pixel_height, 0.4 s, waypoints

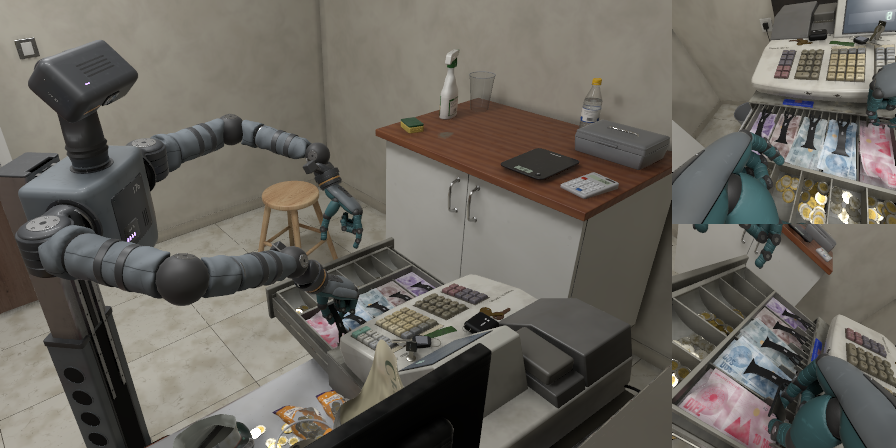R -31 785 957, 0 100 0, 84 0 55, 4, tips 15 32 124, 16 57 124, 7 44 66, -9 40 58, -21 40 52. L -19 720 1180, -23 91 -33, -94 -11 33, 47, tips 15 -4 124, 15 -89 125, 6 -43 74, -10 -40 66, -22 -39 59. Camera 922, -2 50 87, 100 4 0

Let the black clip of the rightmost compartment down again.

R333316128500500500496t500507498i500497499m500500498r499502499l500501499 L339238202500500500499t500500500i500500500m500500500r500500500l500500500
